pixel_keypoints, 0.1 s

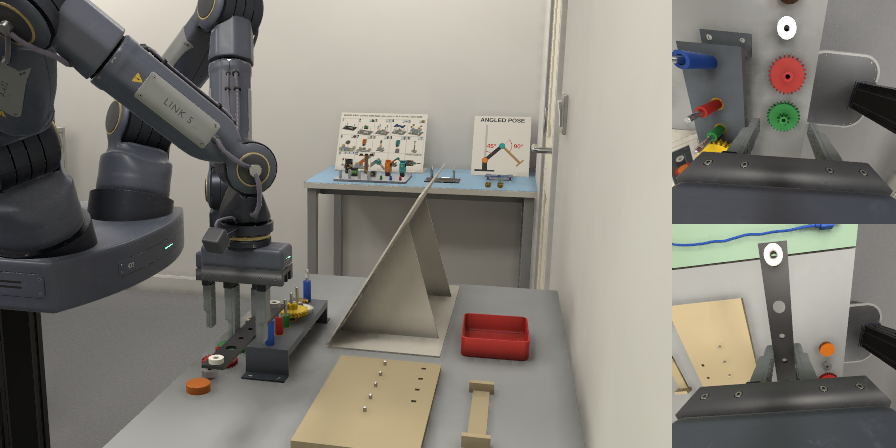R -117 144 1039, -1 98 21, -97 -6 23, 27. L -171 162 1300, -1 98 21, -97 -5 22, 68. Base. Camera 1257, 1 -98 -21

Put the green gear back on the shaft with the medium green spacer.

R411529500418659503404658497 L396544501373645501422651501 B500500500
